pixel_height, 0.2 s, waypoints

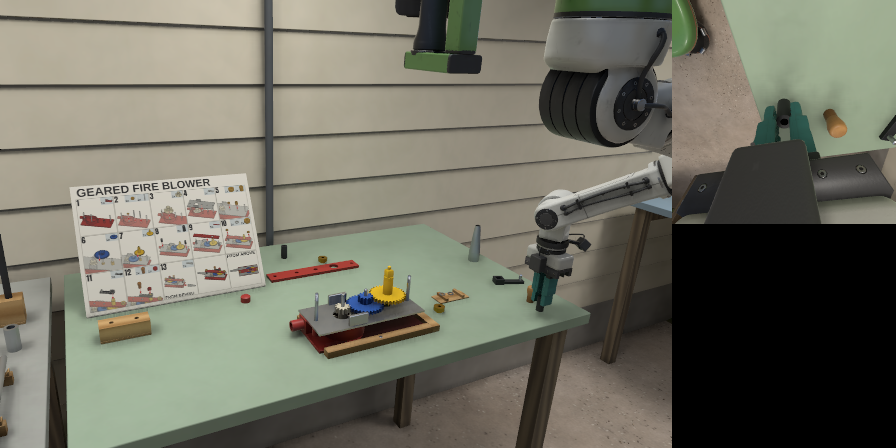R 511 561 1111, 0 100 0, -45 0 89, 17. Base. Camera 609, 1 33 94, 100 -4 0

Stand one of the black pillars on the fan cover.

R530287076500500500491 B500500500
